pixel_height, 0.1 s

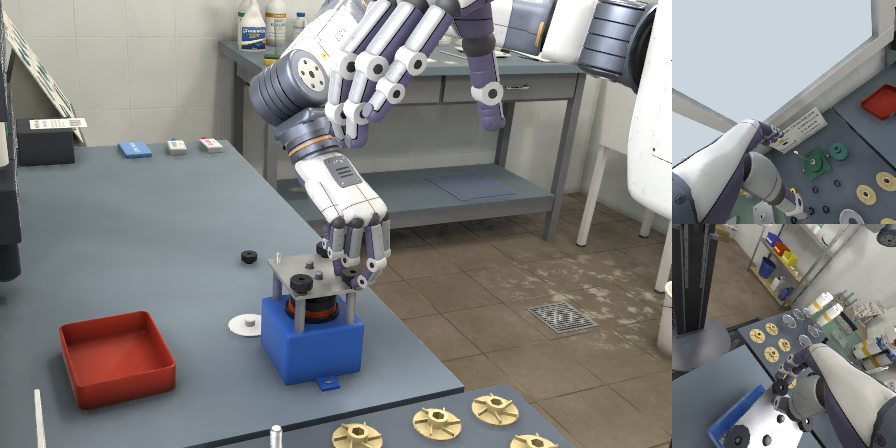R 42 367 751, 0 100 0, 70 0 -71, 20, tips 15 30 125, 24 65 126, 6 64 126, -10 40 66, -21 39 60. L 65 114 475, 0 100 0, 92 0 40, 96, tips 15 12 123, 21 -106 124, 4 -106 125, -13 -107 122, -28 -104 102. Base. Camera 505, 2 38 92, 100 -6 0

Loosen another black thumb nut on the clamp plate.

R350270138500471500482t502521492i498489496m500488496r500500497l500500497 L419117391 B500500500
